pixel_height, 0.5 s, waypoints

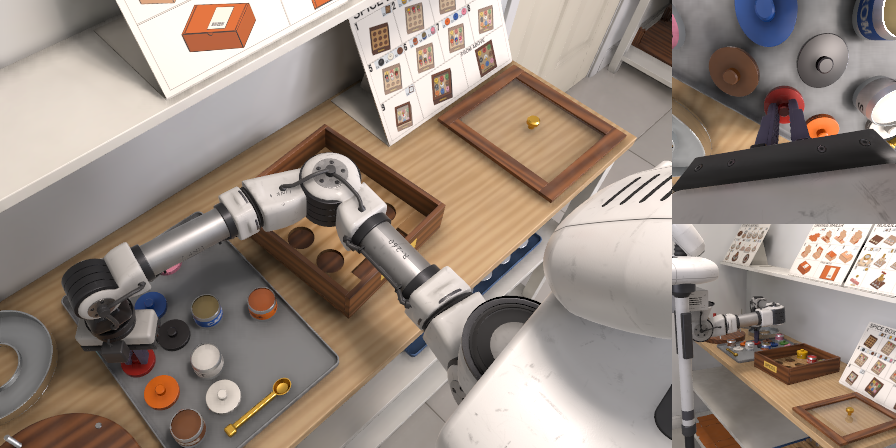R -326 941 394, 0 100 -1, 100 0 4, 15. Base. Camera 967, 1 82 58, 100 -1 0

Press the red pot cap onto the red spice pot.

R135339064500500500486 B500500500
